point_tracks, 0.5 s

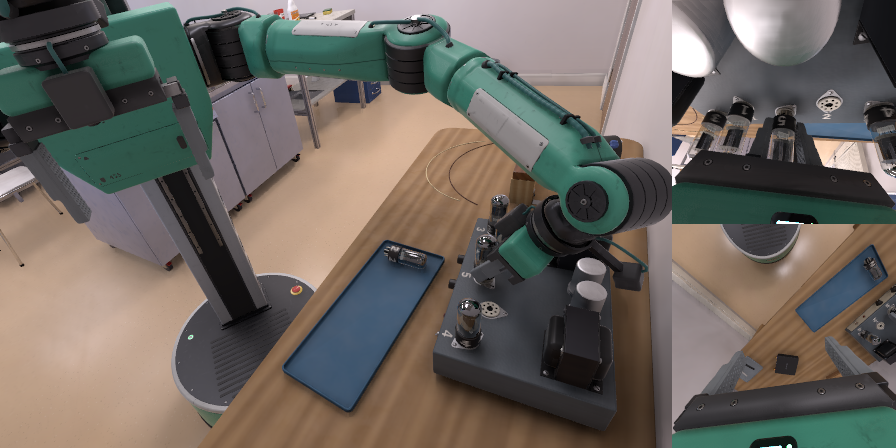R -188 -37 357, 18 78 60, 90 -37 22, 110. L 226 62 542, -24 43 87, -73 51 -45, 31. Camera 506, -18 -78 -60
0: (66.9, 54.9, 0.285)
1: (72.2, 208.8, 0.343)
2: (207.8, 162.3, 0.371)
10: (547.4, 231.7, 0.437)
11: (477.7, 274.4, 0.531)
12: (496.4, 255.2, 0.553)

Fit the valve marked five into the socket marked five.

0: (67.2, 55.4, 0.284)
1: (72.5, 209.4, 0.343)
2: (208.2, 162.8, 0.371)
10: (543.6, 239.2, 0.447)
11: (481.3, 274.2, 0.547)
12: (488.7, 266.4, 0.556)
